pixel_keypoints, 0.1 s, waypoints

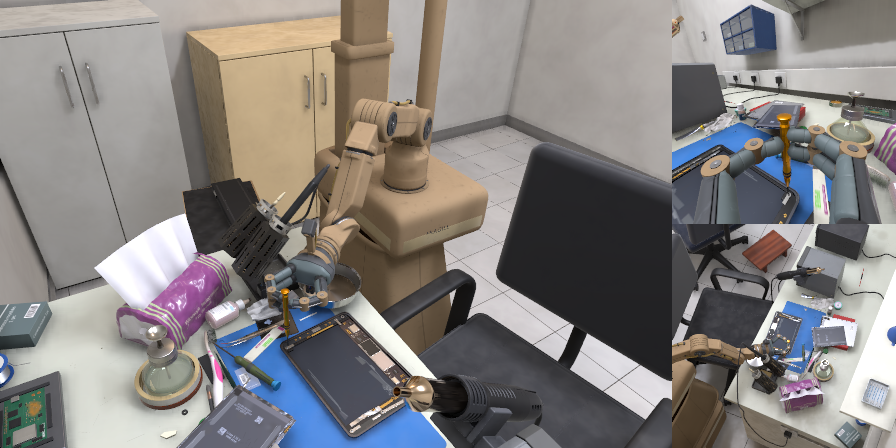R -75 122 704, -36 51 -78, -93 -20 30, 2, tips 0 -7 107, 10 9 110, -10 9 110. Camera 1337, 0 -83 -55

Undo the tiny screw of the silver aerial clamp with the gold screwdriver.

R492556485453623495443616496t500515484i500488494m500489494
